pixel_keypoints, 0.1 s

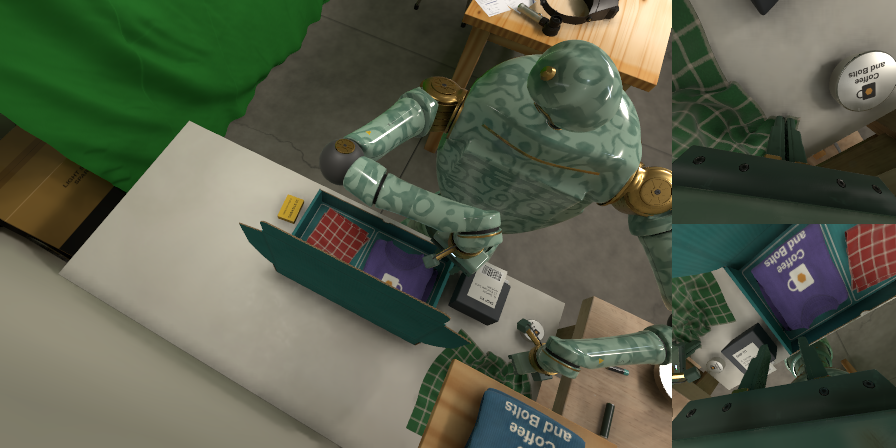R 258 89 900, -2 39 92, -66 -70 27, 40. L 485 369 1018, -2 40 92, 98 -15 9, 2. Base. Camera 1864, 2 -39 -92

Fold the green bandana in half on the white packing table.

R633541499625580499606552499 L703700498686704499675707499 B500500500
